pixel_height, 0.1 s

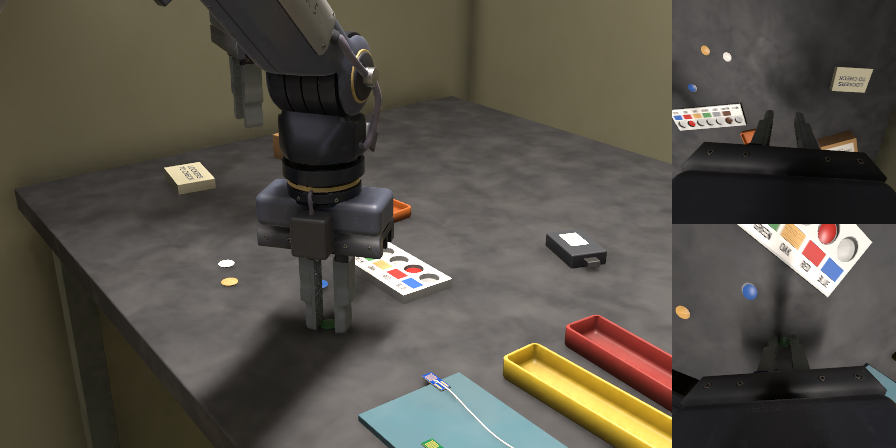R -17 381 671, 0 100 0, 95 0 -31, 16. L -109 266 945, 0 100 0, -38 0 93, 30. Camera 393, -1 40 92, 100 3 0

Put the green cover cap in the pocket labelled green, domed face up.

R328312014500500500497 L247111127
